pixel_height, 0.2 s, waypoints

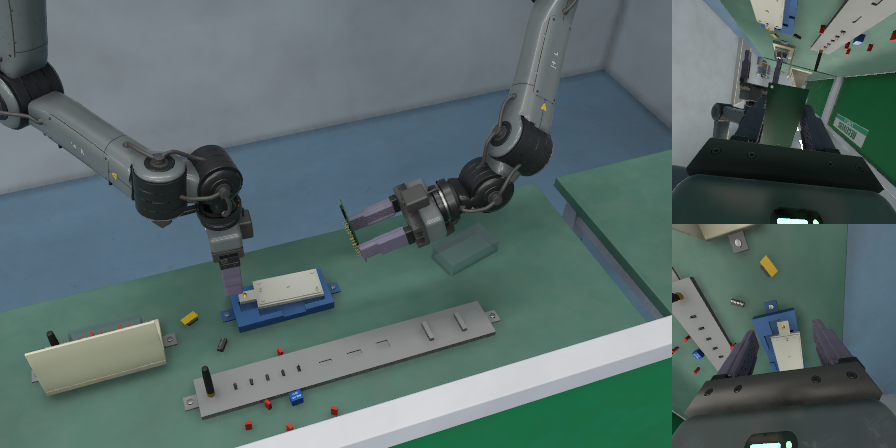R -187 873 780, -1 100 1, -27 -1 96, 76. L 33 785 770, -93 29 -24, 27 6 -96, 49. Base. Camera 969, -1 70 71, 100 1 0

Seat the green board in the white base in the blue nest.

R261269080500502500500 L369227197487495525496 B500500500
